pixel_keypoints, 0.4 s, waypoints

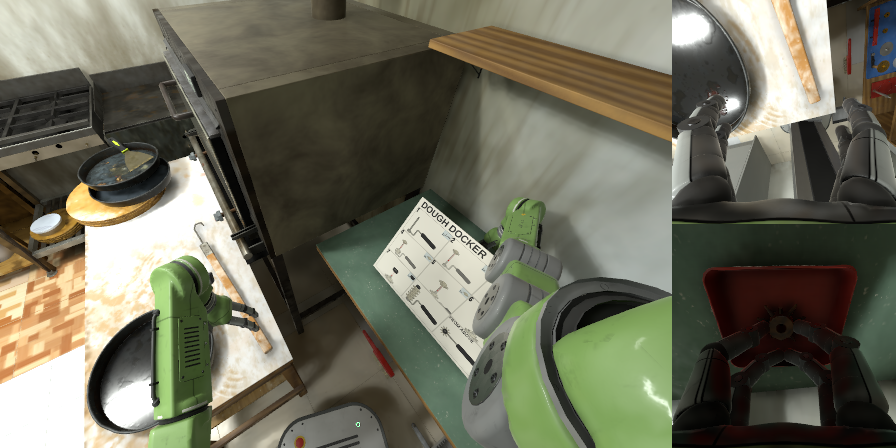R 529 123 918, 3 61 79, -45 -70 56, 23, tips 18 -22 146, 18 17 147, -18 6 144, -18 -7 144. L -283 266 667, 0 64 76, 97 -18 15, 126, tips 18 74 147, 18 -74 147, -18 -74 147, -18 74 147. Base. Camera 811, 0 -64 -77

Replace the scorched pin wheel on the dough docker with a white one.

R665520496655559492643540499t500494500i500507500m500507501r500492501 L372626500418643500360664500 B500500500
